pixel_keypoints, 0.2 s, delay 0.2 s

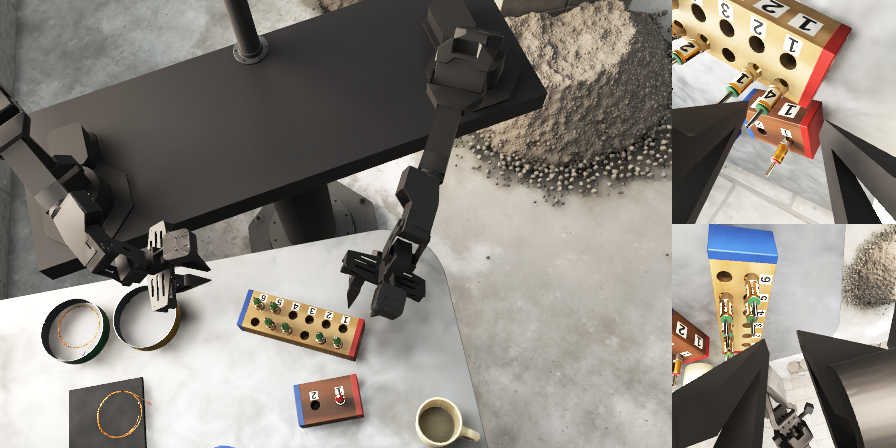R -233 90 1157, 65 20 73, -14 -92 38, 18. L 48 153 1174, -38 70 61, 92 37 16, 43. Camera 1275, -8 -38 -92

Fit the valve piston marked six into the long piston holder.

L558548488546625489511605488
